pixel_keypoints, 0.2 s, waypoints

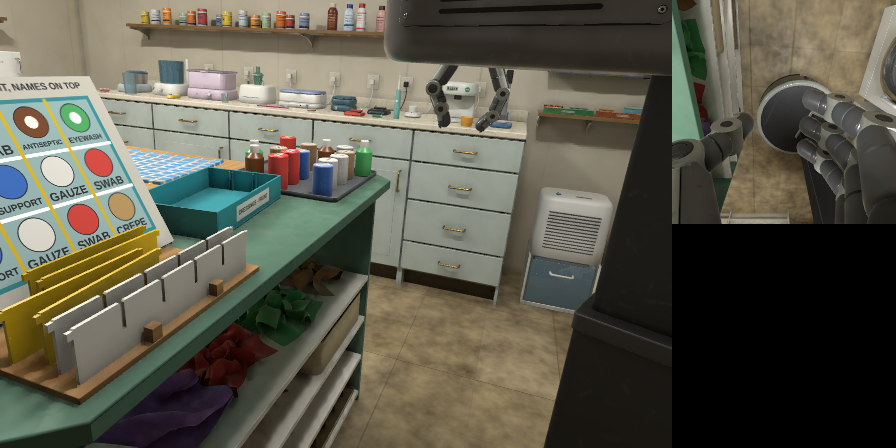R 252 -204 898, -2 95 31, 94 12 -32, 48, tips 0 -44 176, 30 27 178, 0 27 178, -30 27 178. Base. Camera 1109, 5 -94 -33

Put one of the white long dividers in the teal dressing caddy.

R612243487594343479618344499t500512500i500488500m500488500r500488500
